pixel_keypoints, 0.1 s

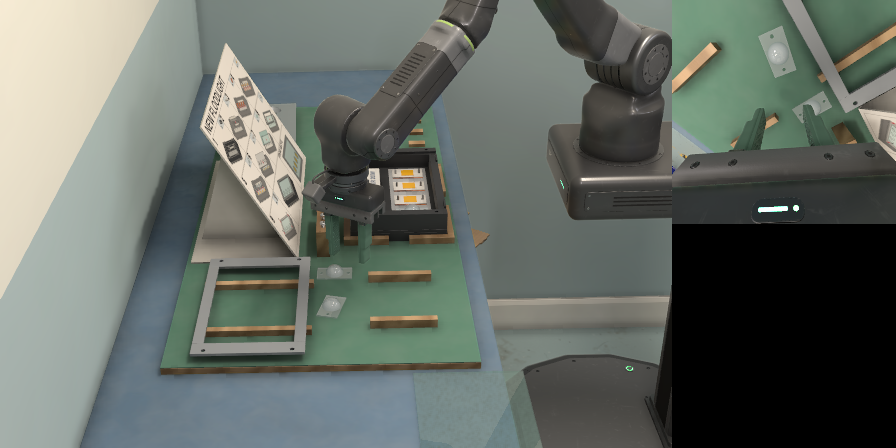R 21 43 1661, 3 87 49, -86 -22 46, 45. Base. Camera 932, -3 -87 -49

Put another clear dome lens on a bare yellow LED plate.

R497464483518568486480559480 B500500500
